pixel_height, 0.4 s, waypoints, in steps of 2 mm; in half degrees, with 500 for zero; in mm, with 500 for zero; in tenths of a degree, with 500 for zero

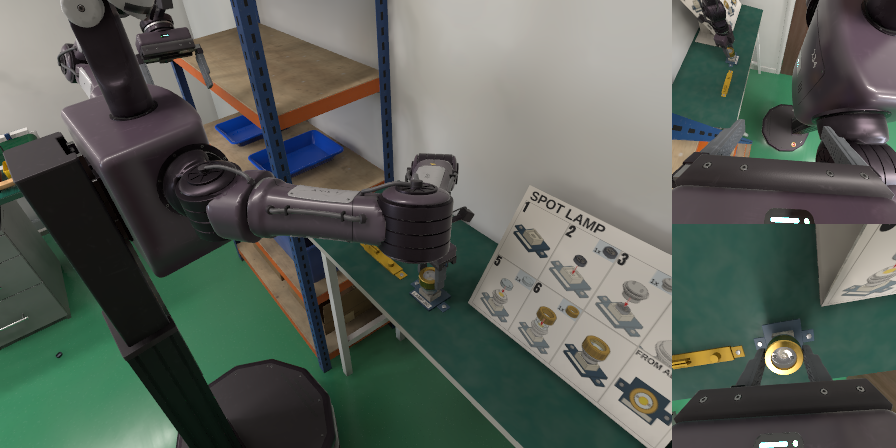R 133 753 704, 1 100 0, 48 0 -88, 51. L -378 339 933, 27 80 -54, -81 -12 -58, 110. Base. Camera 1621, -7 63 77, 99 11 0

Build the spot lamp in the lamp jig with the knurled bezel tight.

R429275433501596501493 L181087641500500500500 B500500500
